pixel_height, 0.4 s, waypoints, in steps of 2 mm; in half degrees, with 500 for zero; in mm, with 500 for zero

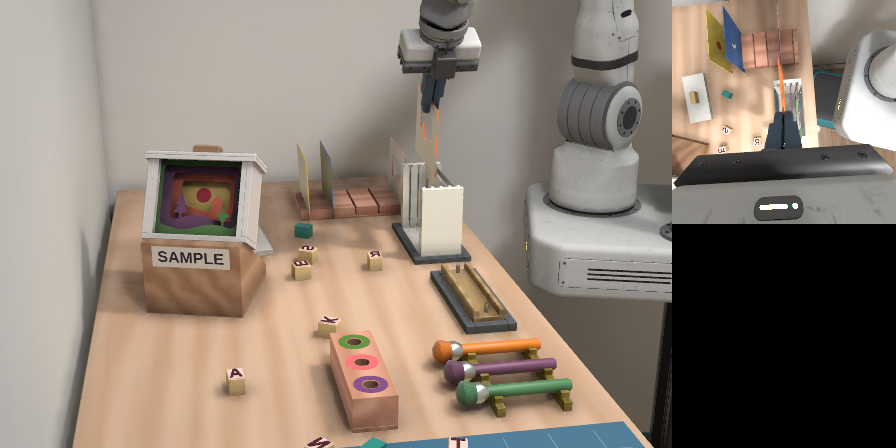R 140 328 1460, -7 90 43, 99 1 16, 1. Camera 1364, 0 34 94, 100 1 0

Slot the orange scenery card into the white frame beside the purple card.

R431106515500501499503
